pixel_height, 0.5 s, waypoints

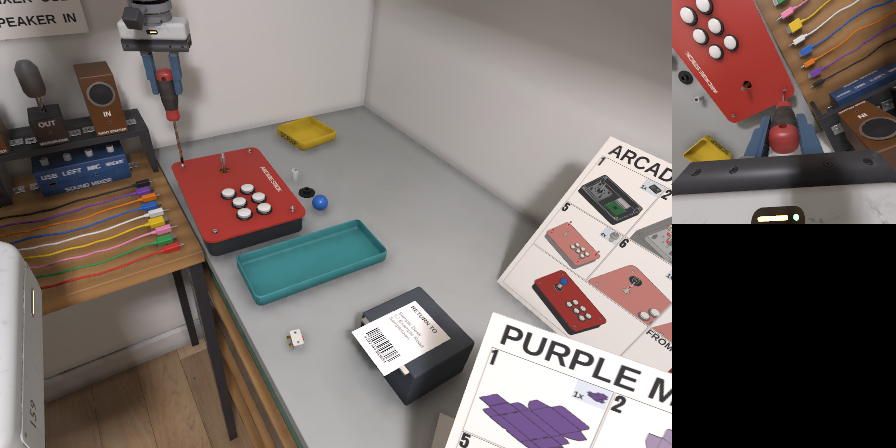R -307 326 789, 0 100 1, -99 0 -13, 31. Base. Camera 554, 4 63 77, 100 -6 0

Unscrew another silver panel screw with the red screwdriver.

R165086228500633501491 B500500500
